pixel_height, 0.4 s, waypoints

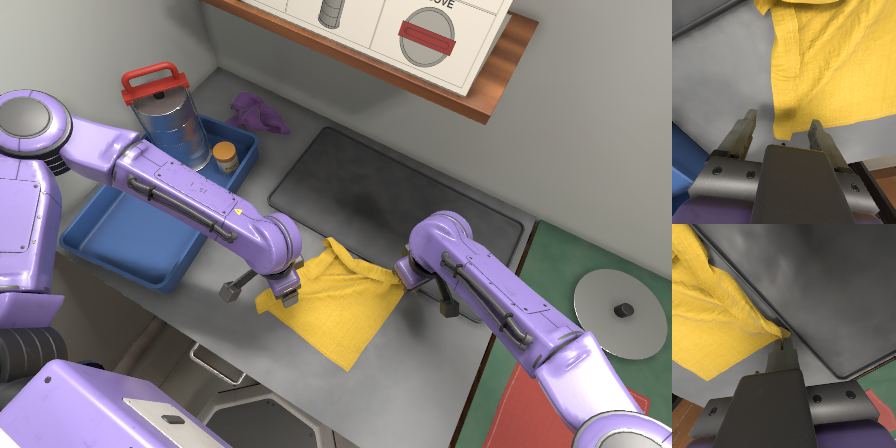R 180 744 246, 0 100 0, 88 0 47, 2. L -78 745 245, -1 100 4, 47 4 -88, 75. Base. Camera 798, 4 89 45, 100 -4 0

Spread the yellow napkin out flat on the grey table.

R411283055500500500498 L286277047498477500500 B500500500
